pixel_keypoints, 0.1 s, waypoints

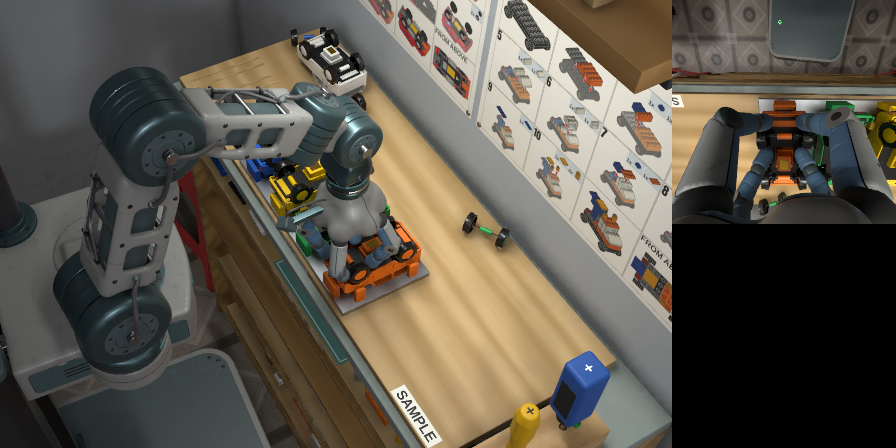R 19 45 1294, 2 62 78, 26 -76 60, 49, tips 0 -33 157, 34 0 157, 0 35 157, -35 0 157. Base. Camera 1135, 0 -63 -78

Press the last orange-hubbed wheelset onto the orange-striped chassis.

R511467500505572499518516501t500498500i502500500m500502500r498500500 B500500500
